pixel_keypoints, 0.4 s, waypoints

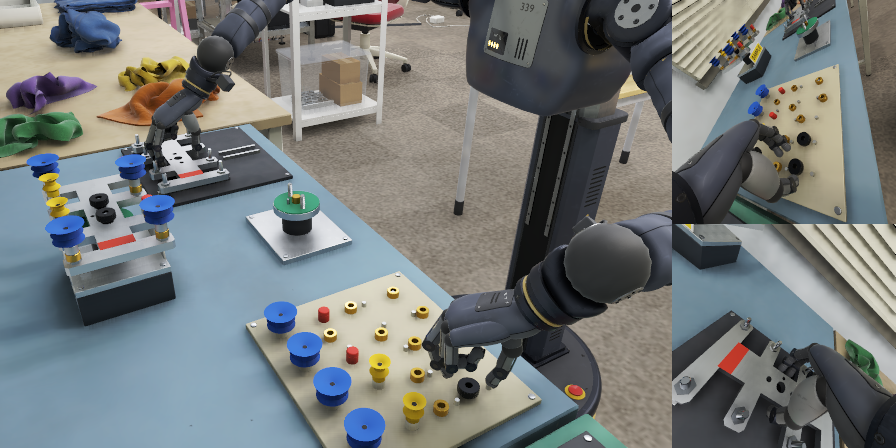R -328 -140 1232, -2 85 52, -87 24 -43, 52, tips 15 13 125, 24 80 126, 6 79 126, -10 40 66, -21 39 59. L 159 171 696, -1 85 52, 90 23 -36, 35, tips 15 -22 124, 24 -72 125, 6 -72 125, -10 -40 66, -21 -39 60. Base. Camera 547, 1 -85 -52

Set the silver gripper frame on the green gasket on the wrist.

R335315500357393498327402502t500504499i500494500m500495500r501500500l500500500 L648594500658728499608703501t500500500i500500500m500500500r500500500l500500500 B500500500
